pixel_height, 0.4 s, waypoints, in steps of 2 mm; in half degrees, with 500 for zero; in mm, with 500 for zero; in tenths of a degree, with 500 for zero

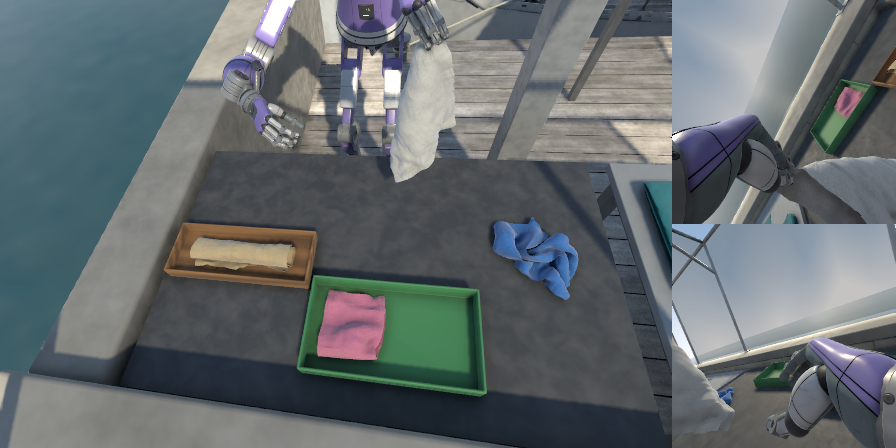R -170 644 691, 85 48 -22, -6 -31 -95, 50, tips 14 15 124, 21 79 125, 4 79 125, -13 80 121. L 141 415 662, 45 85 -27, 24 17 96, 0, tips 14 -40 124, 22 -49 125, 3 -46 125, -13 -47 122. Base. Camera 1647, -9 85 52, 99 11 0

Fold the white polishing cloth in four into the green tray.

R296130502500500500501t500500500i500500500m500500500r500500500 L430040617500500500500t504473488i497516493m502508496r500500500 B500500500
